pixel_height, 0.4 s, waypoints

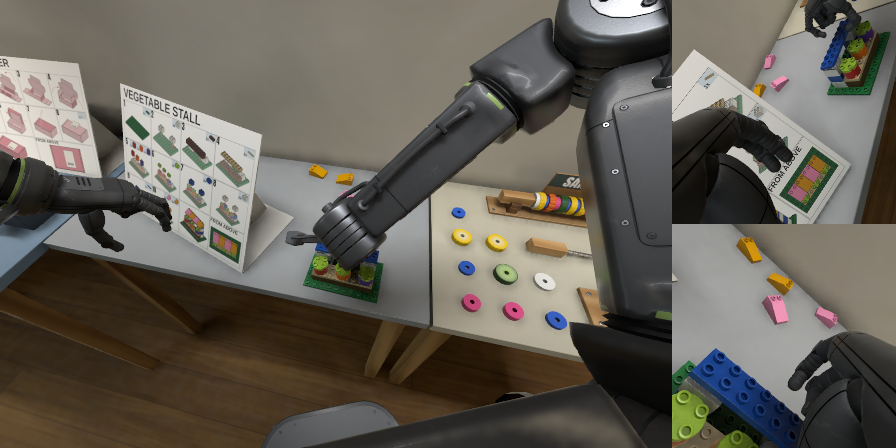R 23 430 295, -3 100 0, 24 0 97, 29, tips 14 11 92, 13 67 93, 5 37 56, -9 34 49, -19 35 44. L -298 320 247, 0 100 0, -77 0 -64, 54, tips 12 -6 104, 20 -73 105, 6 -73 105, -8 -34 55, -18 -33 50. Base. Head -10 50. Camera 522, 0 77 64, 100 0 0

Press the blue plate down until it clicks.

R342262083500499498514t500492508i500509508m500500505r500499505l501498505 L140233202500500500501t500500500i500500500m500500500r500500500l500500500 B500500500
